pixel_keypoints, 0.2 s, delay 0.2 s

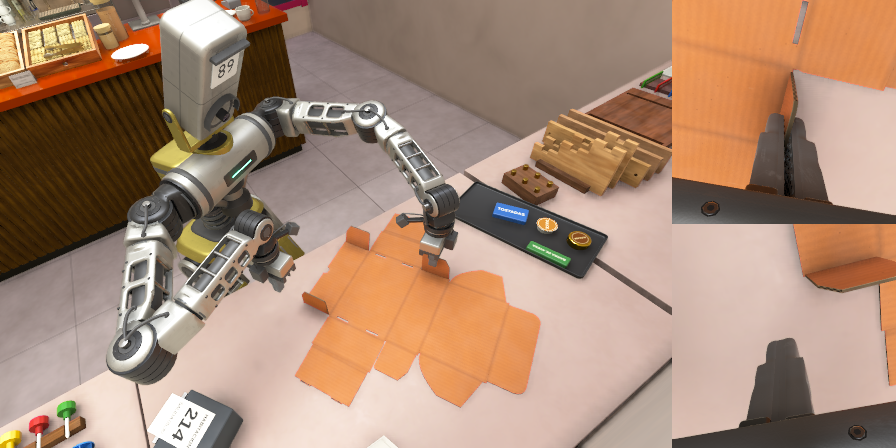R -139 149 881, 12 68 72, 86 29 -42, 0. L 252 93 940, 12 68 72, 49 -67 56, 3. Base. Camera 829, -12 -69 -72

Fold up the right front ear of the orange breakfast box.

R437550528446592526452597526 L582504516588529539572574489 B500500500
